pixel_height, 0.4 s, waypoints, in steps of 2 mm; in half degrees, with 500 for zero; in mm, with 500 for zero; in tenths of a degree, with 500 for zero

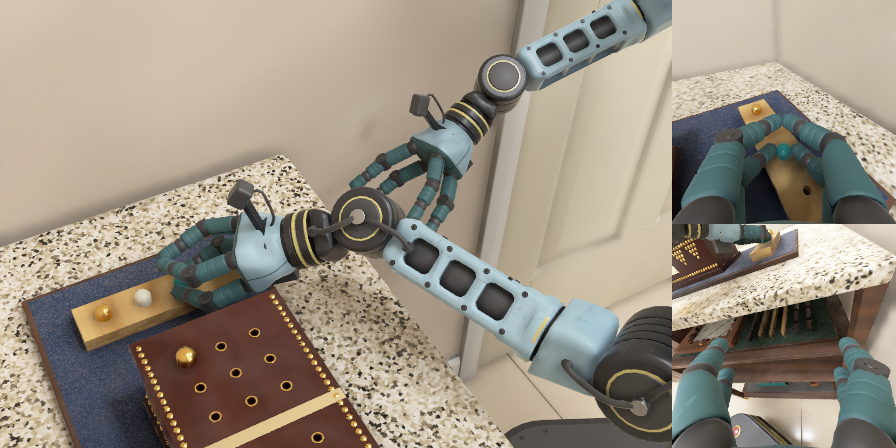R 80 775 837, -66 46 -60, -52 30 80, 112, tips 19 -66 131, 19 66 131, -19 66 131, -19 -66 131. L -167 688 641, -93 36 5, 5 0 100, 0, tips 19 4 131, 19 -8 131, -19 -15 131, -19 15 131. Base. Camera 1545, 0 69 72, 100 -1 0

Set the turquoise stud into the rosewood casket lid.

R392205385500500500500 L178249453500500500501t500498499i500505498m500505499r500494498 B499500500
